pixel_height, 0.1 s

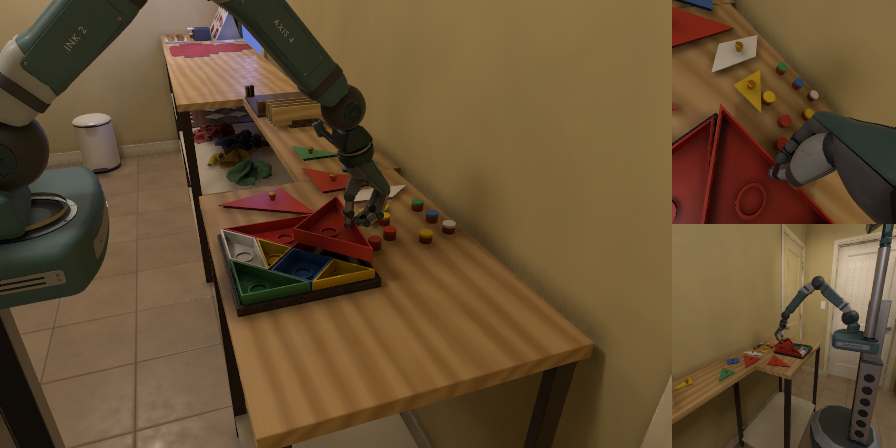R 36 465 856, -33 94 -11, 87 35 34, 0, tips 14 33 125, 18 46 119, 4 46 117. Base. Camera 532, 0 48 88, 100 1 0

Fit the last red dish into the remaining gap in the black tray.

R354221066498496501500t502515496i501493496m501497498 B500500500
